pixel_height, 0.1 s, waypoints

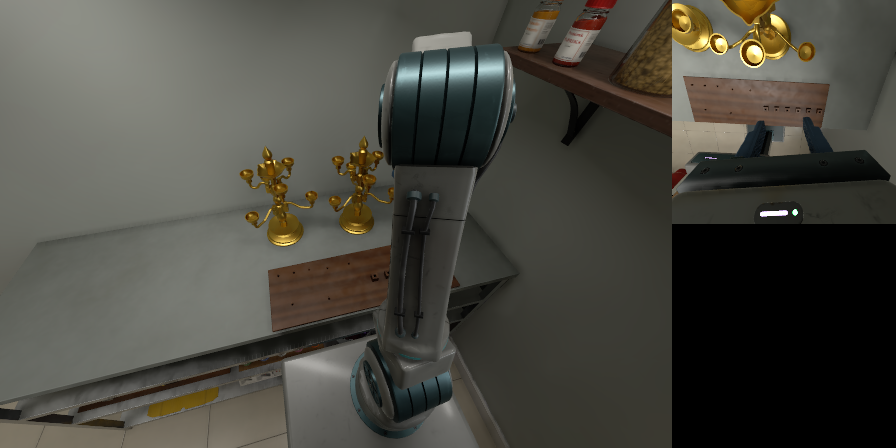R 189 404 550, -1 100 1, 93 1 37, 54. Base. Camera 784, 0 75 66, 100 0 0

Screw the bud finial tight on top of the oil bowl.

R418176386499489500500
